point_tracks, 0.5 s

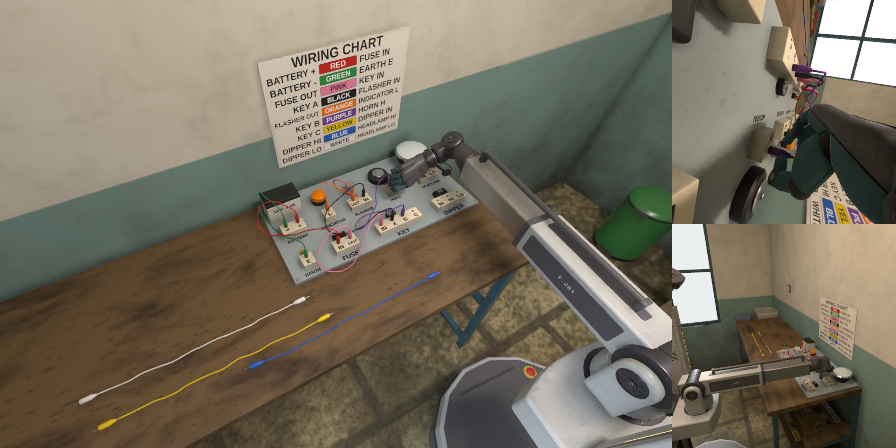R 184 -145 1143, -71 9 70, -47 68 -56, 5, tips 18 30 104, 18 65 105, 6 35 82, -8 30 74, -18 31 65. Base. Camera 841, -3 -65 -76
0: (420.4, 173.8, 1.059)
1: (390.4, 178.4, 1.150)
2: (387.7, 182.8, 1.136)
3: (0.018, 0.030, 0.104)
4: (0.018, 0.065, 0.105)
5: (0.006, 0.035, 0.082)
6: (-0.008, 0.030, 0.074)
7: (-0.018, 0.031, 0.065)
base: (0.000, 0.000, 0.000)

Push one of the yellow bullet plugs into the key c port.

0: (432.1, 157.8, 0.997)
1: (401.0, 166.6, 1.092)
2: (398.3, 170.9, 1.078)
5: (0.006, 0.036, 0.085)
6: (-0.008, 0.031, 0.077)
7: (-0.018, 0.032, 0.071)
